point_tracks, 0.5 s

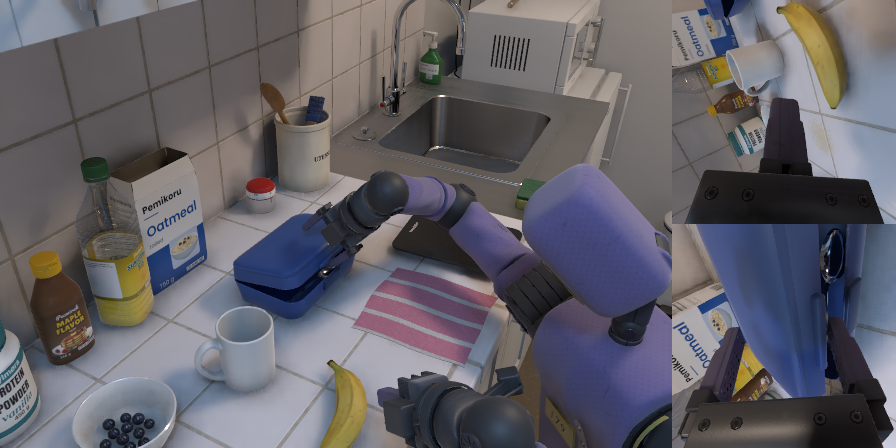R -22 31 1004, -54 43 72, 60 80 -2, 65. L 61 198 684, -46 8 89, 13 99 -3, 0. Camera 647, 0 -85 -52
0: (363.4, 209.8, 0.917)
1: (306.7, 221.2, 1.005)
2: (337.2, 261.9, 1.003)
10: (454.7, 418.7, 0.577)
11: (389.2, 405.8, 0.683)
12: (387.0, 388.3, 0.684)

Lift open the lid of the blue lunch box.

0: (342.0, 161.8, 0.895)
1: (287.3, 179.3, 0.982)
2: (314.5, 216.3, 0.981)
10: (454.7, 418.7, 0.578)
11: (389.3, 405.8, 0.684)
12: (387.0, 388.3, 0.684)
